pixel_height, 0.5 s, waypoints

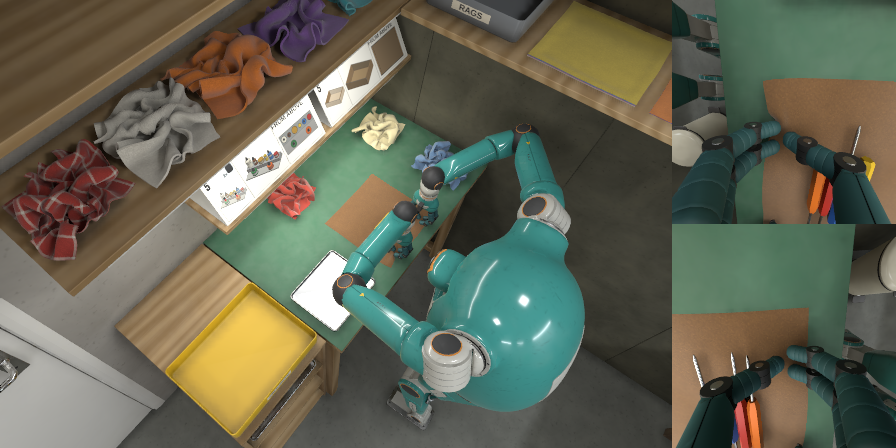R 317 1407 860, 0 100 -1, 78 -1 -62, 2, tips 0 -8 140, 12 11 143, -12 11 143. L 220 1406 733, 0 100 0, -79 0 62, 2, tips 0 7 141, 12 -11 144, -12 -12 144. Base. Camera 1422, 1 86 51, 100 -1 0

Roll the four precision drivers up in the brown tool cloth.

R419217015500500500501t500498505i500498504m500498504 L394249015500500500498t500487496i500513497m500512497 B500500500
